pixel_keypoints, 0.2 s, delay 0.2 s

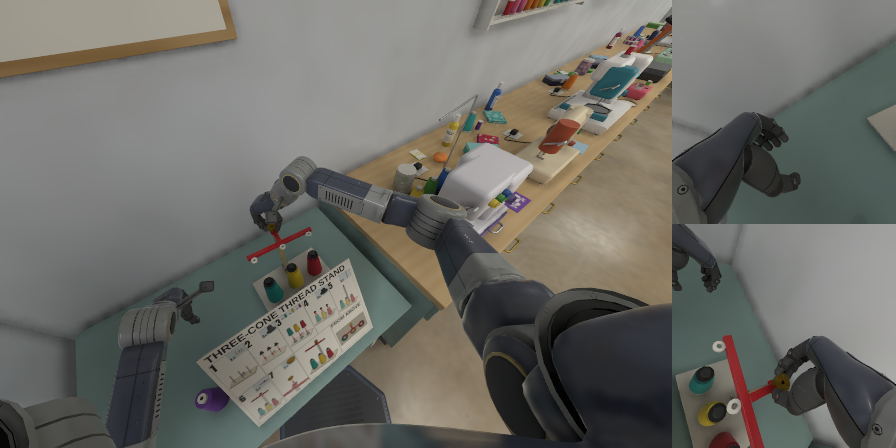R -195 8 668, 0 62 78, -96 -22 17, 18, tips 13 28 124, 24 59 125, 5 62 125, -10 41 57, -22 42 51. L -401 240 620, 0 62 78, 70 56 -45, 50, tips 15 -15 124, 21 -79 126, 4 -79 125, -12 -80 122, -27 -82 109. Base. Camera 822, 0 -62 -78

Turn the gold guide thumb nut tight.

R424460500438504501430500499t505527491i498487495m500487495r500501499l500500500 L329603500361644497350612503t500500500i500500500m500500500r500500500 B500500500
